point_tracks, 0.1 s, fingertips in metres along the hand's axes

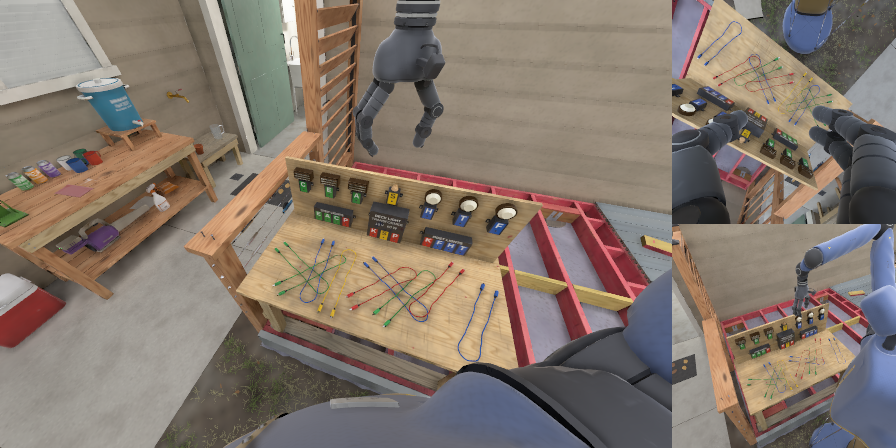R 117 -172 462, 0 70 72, -98 15 -15, 84, tips 0 -60 177, 15 46 176, -15 46 176. Camera 915, 0 -70 -72
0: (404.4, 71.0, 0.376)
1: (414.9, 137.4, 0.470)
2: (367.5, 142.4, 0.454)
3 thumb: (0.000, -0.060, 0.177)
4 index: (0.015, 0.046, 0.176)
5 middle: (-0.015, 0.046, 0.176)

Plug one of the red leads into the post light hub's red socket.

0: (404.3, 70.9, 0.376)
1: (410.5, 137.7, 0.468)
2: (372.0, 141.9, 0.456)
3 thumb: (0.000, -0.050, 0.177)
4 index: (0.015, 0.034, 0.161)
5 middle: (-0.015, 0.034, 0.161)
